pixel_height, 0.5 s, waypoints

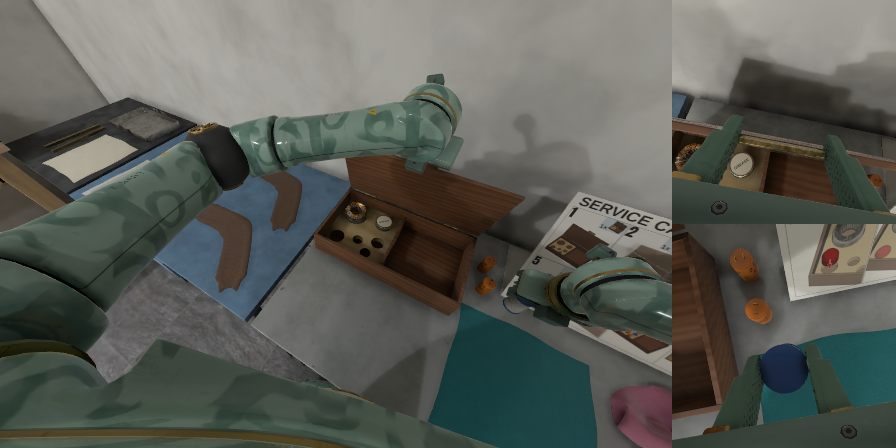R 390 464 175, 21 92 33, 86 -1 -51, 36. L 190 293 416, 37 67 64, 86 1 -51, 70. Base. Head 14 52. Camera 609, 0 78 62, 100 0 0

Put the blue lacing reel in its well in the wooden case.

R524297145500500500490 L435135325507499496496 B500500500 E500500
